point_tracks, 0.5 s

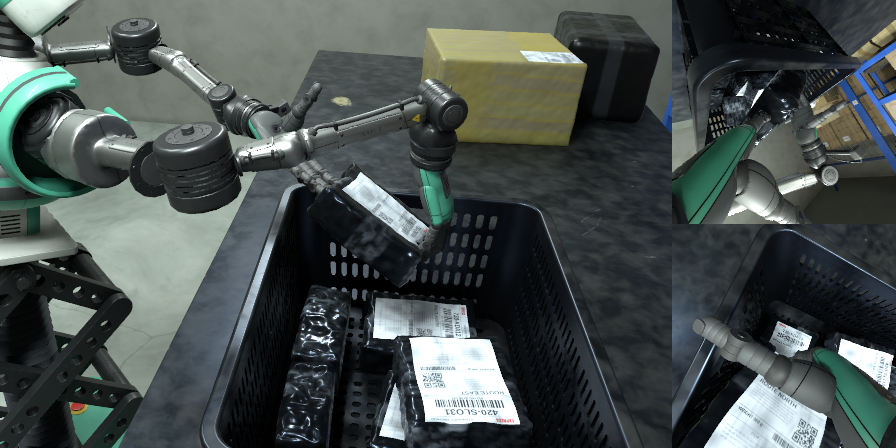R 96 3 1032, -63 51 59, 71 68 16, 58, tips 123 23 43, 21 96 125, 4 95 125, -13 95 121, -29 84 109. L -14 -151 1020, 68 -24 -69, -31 -95 2, 96, tips 15 12 123, 24 -143 97, -1 -153 102, -18 -143 99, -35 -118 92. Camera 747, 4 -87 -50
0: (453.3, 182.9, 0.961)
1: (379.3, 207.7, 1.026)
2: (414.2, 241.9, 1.039)
3: (0.123, 0.023, 0.043)
4: (0.021, 0.096, 0.125)
5: (0.004, 0.095, 0.125)
6: (-0.013, 0.095, 0.121)
7: (-0.029, 0.084, 0.109)
10: (277.7, 149.2, 1.103)
11: (314.5, 88.9, 1.022)
12: (338.0, 160.3, 1.019)
13: (0.015, 0.012, 0.123)
14: (0.024, -0.143, 0.097)
15: (-0.001, -0.153, 0.102)
16: (-0.018, -0.143, 0.099)
17: (-0.035, -0.118, 0.092)

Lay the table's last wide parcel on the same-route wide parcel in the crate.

0: (445.6, 216.3, 0.982)
1: (374.3, 235.6, 1.046)
2: (399.3, 264.6, 1.058)
4: (0.021, 0.090, 0.125)
5: (0.004, 0.090, 0.126)
6: (-0.013, 0.090, 0.122)
7: (-0.027, 0.076, 0.110)
10: (278.8, 167.7, 1.115)
11: (319.4, 112.7, 1.034)
12: (338.8, 184.4, 1.034)
14: (0.027, -0.144, 0.096)
15: (0.005, -0.154, 0.101)
16: (-0.018, -0.145, 0.097)
17: (-0.035, -0.118, 0.091)
